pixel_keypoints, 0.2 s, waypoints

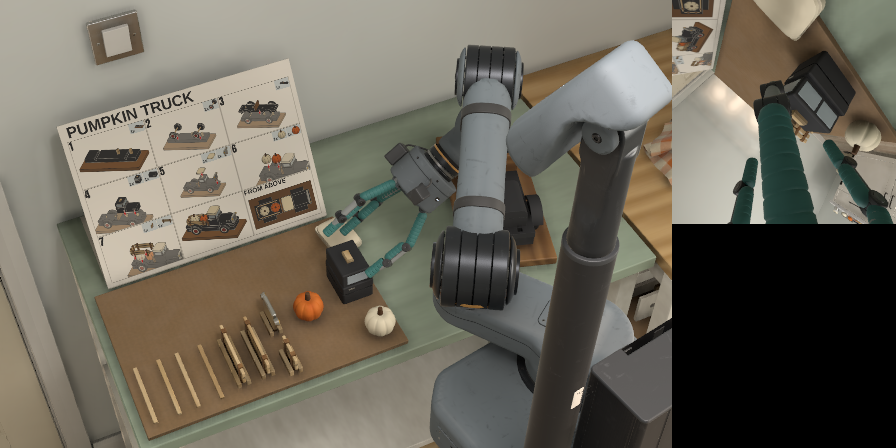R 20 35 1884, -74 64 21, 54 38 75, 104. Base. Camera 1519, -2 -68 -73

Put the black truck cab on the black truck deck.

R559472506487522507525559504 B500500500
